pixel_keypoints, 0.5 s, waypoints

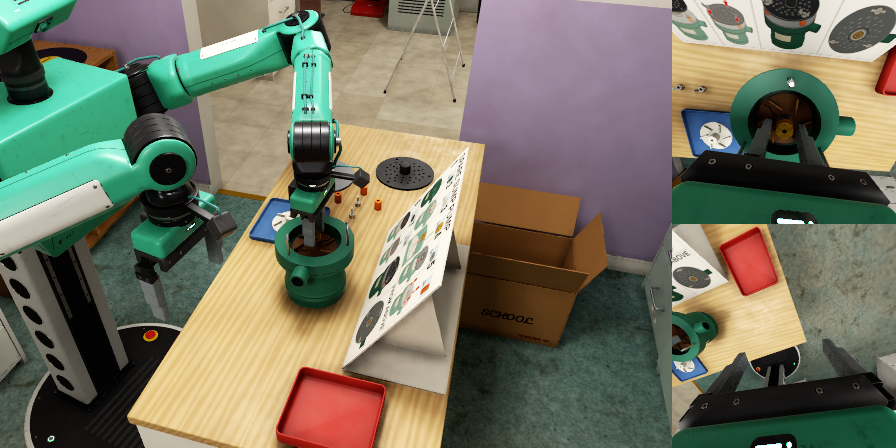R -202 79 783, 0 78 63, -45 56 -70, 110. L -43 18 1124, -1 78 63, -36 59 -73, 36. Base. Camera 873, 1 -78 -63

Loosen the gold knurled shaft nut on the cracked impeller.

R338482500 L476438500463513517492512482 B500500500
